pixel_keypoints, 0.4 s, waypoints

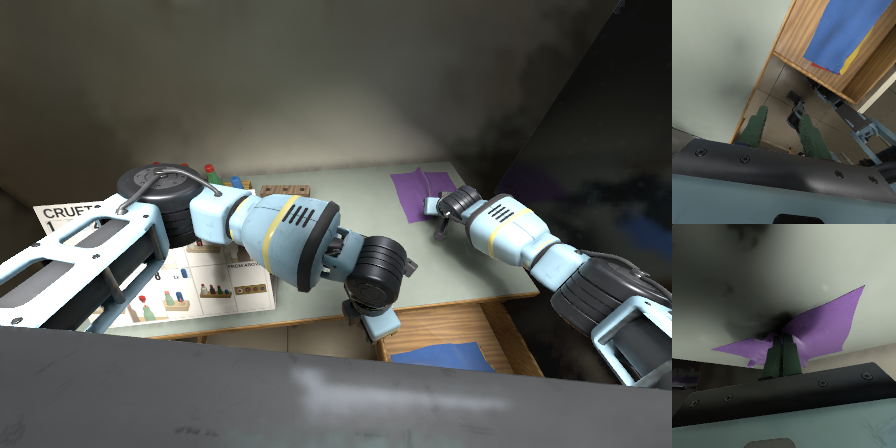R 320 -47 806, 7 1 100, -99 -8 7, 2. L 57 198 489, 1 65 76, 39 70 -60, 45. Base. Head 5 50. Camera 1406, 0 -64 -77

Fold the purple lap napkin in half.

R605484463594492468589491468 L533608501 B500500500
